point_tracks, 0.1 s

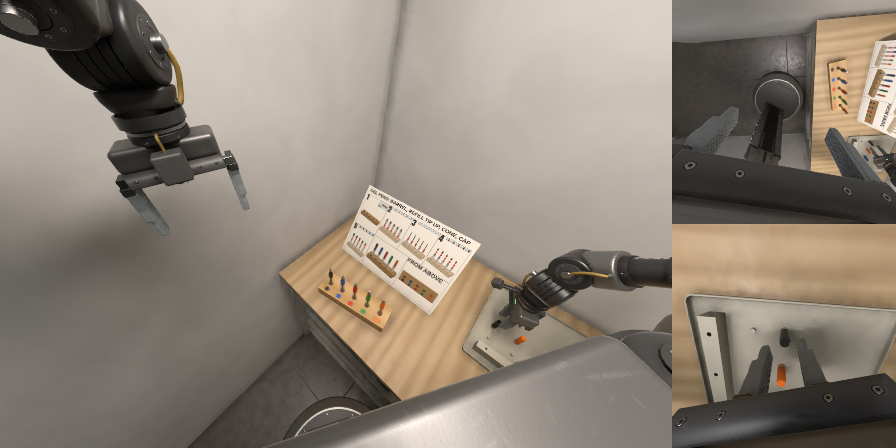R 530 301 705, 0 69 72, 45 -65 62, 31. L -208 -17 356, 4 75 67, 88 -34 33, 110. Base. Camera 787, 0 -69 -72
0: (527.2, 301.9, 0.618)
1: (503.5, 326.1, 0.689)
2: (503.2, 311.2, 0.721)
10: (162.1, 136.3, 0.276)
11: (245.3, 199.4, 0.378)
12: (157.3, 226.2, 0.335)
base: (0.000, 0.000, 0.000)

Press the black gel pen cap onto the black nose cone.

0: (525.3, 303.1, 0.624)
1: (502.0, 327.0, 0.695)
2: (501.9, 312.2, 0.727)
10: (162.3, 136.3, 0.276)
11: (245.4, 199.4, 0.378)
12: (157.4, 226.2, 0.335)
